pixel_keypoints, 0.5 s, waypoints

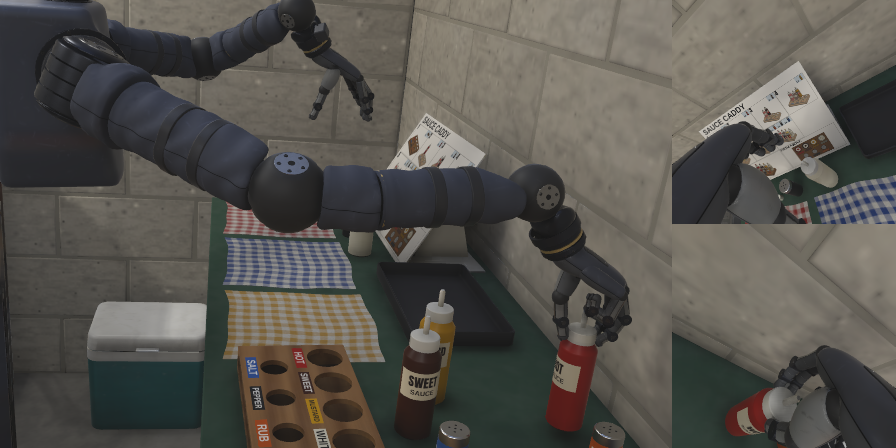R 336 147 1018, -9 94 33, 100 8 4, 31, tips 15 23 124, 24 68 125, 5 68 125, -9 41 58, -21 41 52. L 10 -223 1522, -9 94 33, -94 3 -35, 96, tips 15 12 123, 21 -106 124, 4 -106 125, -13 -107 122, -28 -104 102. Base. Camera 605, 9 -94 -33

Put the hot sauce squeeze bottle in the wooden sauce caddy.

R755469496724592496751595496t503531490i498484495m500485494r499501499l500500499 L508247500477335500530337500 B500500500
